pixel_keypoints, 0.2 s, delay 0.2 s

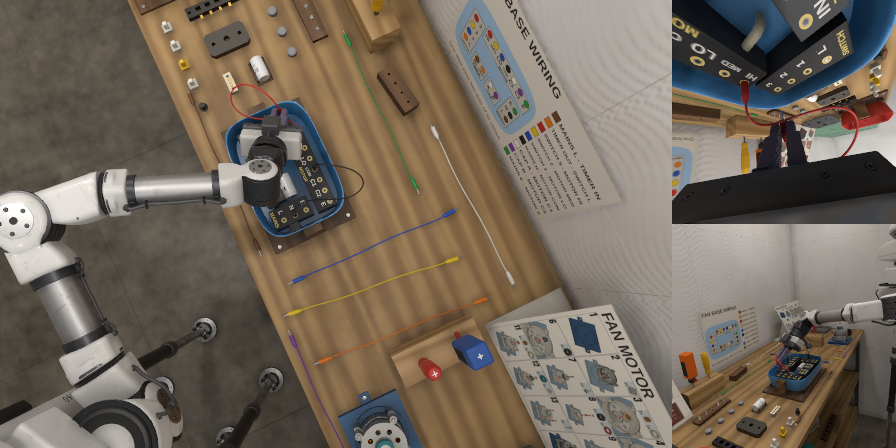R -115 -220 978, 5 -68 73, -100 -7 1, 9. Base. Camera 1943, 0 -9 -100

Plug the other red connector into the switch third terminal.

R435395531449344525439342525 B500500500
